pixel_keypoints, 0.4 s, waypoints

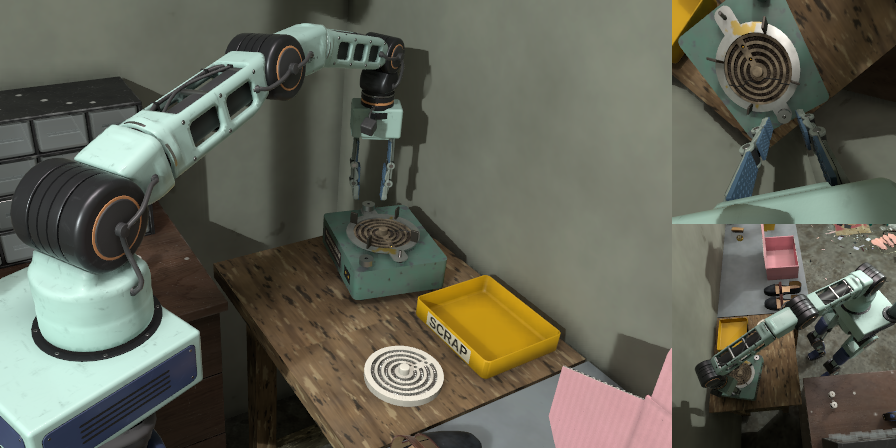R 70 -74 1417, -5 86 51, -100 -2 -6, 44. Base. Camera 792, 5 -86 -51

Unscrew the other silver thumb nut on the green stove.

R537367502548448502518447502 B500500500
